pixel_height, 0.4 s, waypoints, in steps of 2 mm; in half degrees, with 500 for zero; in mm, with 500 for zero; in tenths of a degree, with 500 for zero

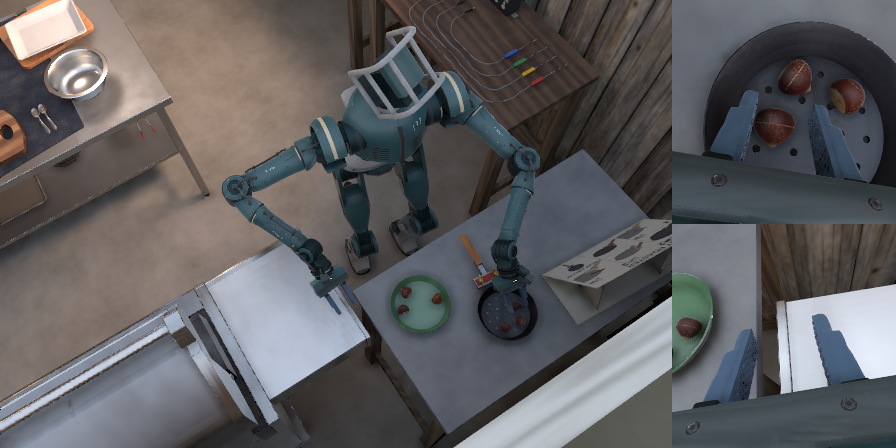R -80 1831 555, 48 58 -66, -81 1 -59, 46. L 469 1902 568, 27 74 -61, -91 -1 -42, 42. Base. Camera 2849, -5 91 41, 100 6 0

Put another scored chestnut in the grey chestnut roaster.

R344304509 L497297493499499498508 B500500500
